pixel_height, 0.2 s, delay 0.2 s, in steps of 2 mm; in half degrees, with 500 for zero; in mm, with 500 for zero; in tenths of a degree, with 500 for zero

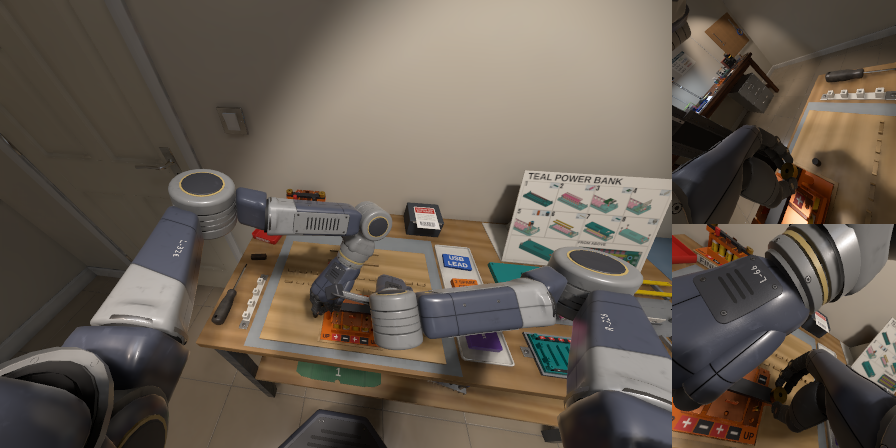R 105 518 250, -1 100 1, 33 -1 94, 17, tips 14 30 124, 23 63 125, 6 62 125, -10 43 56, -22 42 51. L -21 518 265, 0 100 0, 71 0 70, 17, tips 16 -30 124, 24 -62 125, 6 -62 125, -10 -43 56, -22 -42 51. Base. Camera 1464, 0 69 72, 100 0 0

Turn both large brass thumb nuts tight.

R379306473500500499501t500499500i500501500m500501500r500499500l500499501 L326300473501500500501t500501500i500499500m500499500r500500500l501500500 B500500500
